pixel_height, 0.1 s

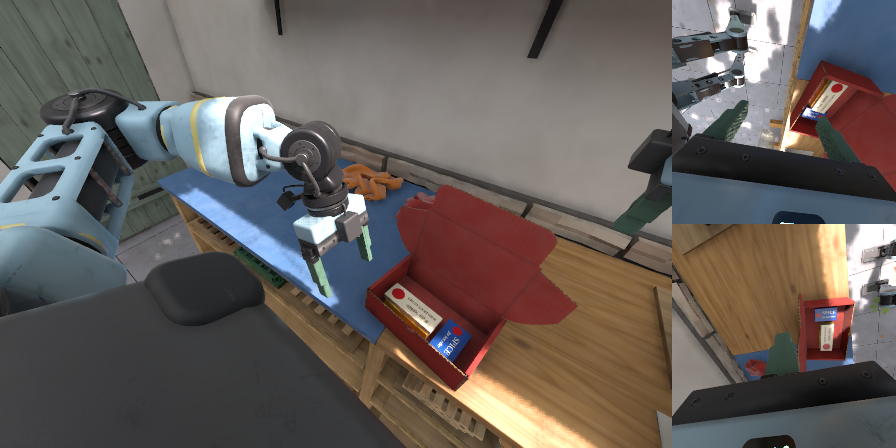R 385 217 249, 12 98 13, -68 17 -72, 0. L 18 348 274, 24 94 -24, 69 1 72, 95. Base. Head 43 41. Camera 575, 0 66 75, 100 0 0

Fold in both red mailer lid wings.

R629222358500500500501 L346269227 B496531491
